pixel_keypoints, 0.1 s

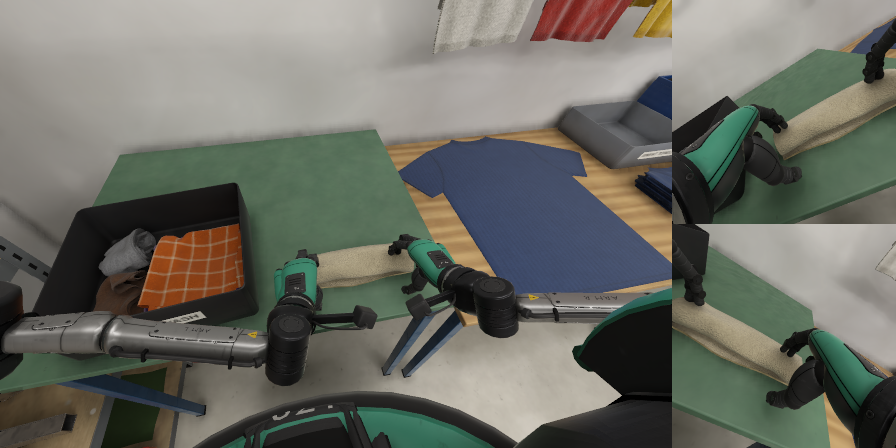R 139 97 573, -23 40 88, -18 -91 37, 68, tips 15 6 124, 24 88 125, 6 89 125, -10 40 66, -22 39 59. L -43 123 548, 10 35 93, 18 91 -36, 67, tips 15 -6 124, 23 -88 126, 6 -88 125, -9 -40 66, -21 -39 60. Base. Head -11 49. Camera 1411, 1 -64 -77

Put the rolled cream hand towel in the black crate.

R591526501569595486556528505t500493500i500506500m500506500r500500500l500500500 L462557502480618485473547505t500507500i500493500m500493500r500500499l500500500 B500500500
